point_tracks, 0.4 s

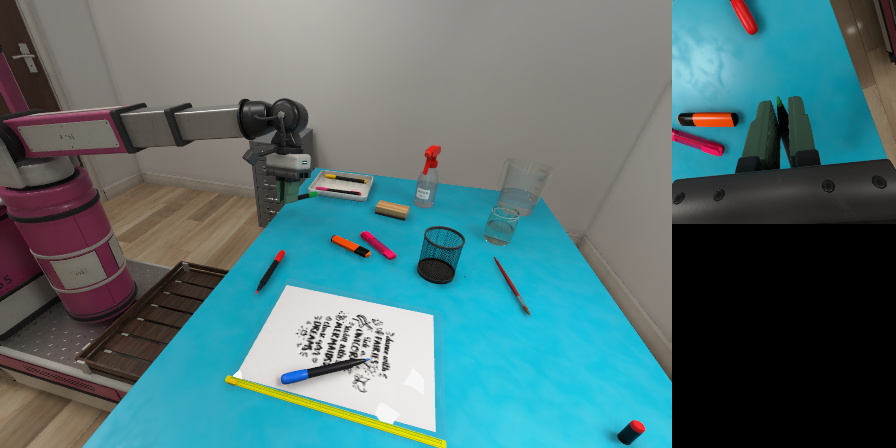R -117 -65 749, -6 96 27, -84 -20 51, 12. Camera 453, 3 -85 -53
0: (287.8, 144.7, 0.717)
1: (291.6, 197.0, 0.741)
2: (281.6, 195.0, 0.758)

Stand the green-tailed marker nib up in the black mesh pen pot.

0: (311.1, 125.4, 0.704)
1: (313.2, 178.4, 0.701)
2: (305.2, 178.5, 0.709)
